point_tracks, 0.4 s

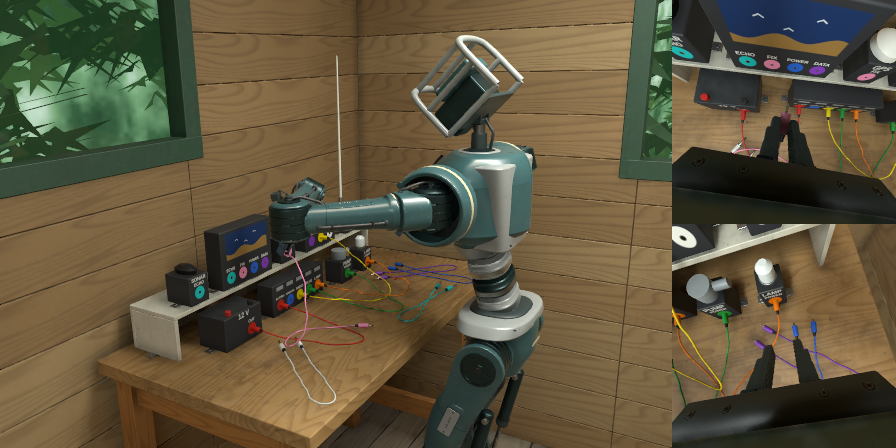R 228 24 2114, -40 78 49, 54 -23 81, 27. L -144 71 1682, -38 74 55, 64 -22 74, 12. Base. Camera 1559, -3 -97 -26
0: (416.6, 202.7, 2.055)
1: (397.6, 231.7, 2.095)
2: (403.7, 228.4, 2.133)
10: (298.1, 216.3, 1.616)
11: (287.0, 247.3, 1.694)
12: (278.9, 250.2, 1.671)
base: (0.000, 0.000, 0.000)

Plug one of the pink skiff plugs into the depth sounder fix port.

0: (416.6, 202.5, 2.055)
1: (397.6, 231.5, 2.095)
2: (403.7, 228.3, 2.133)
10: (276.0, 237.5, 1.659)
11: (263.8, 268.8, 1.727)
12: (259.2, 270.9, 1.710)
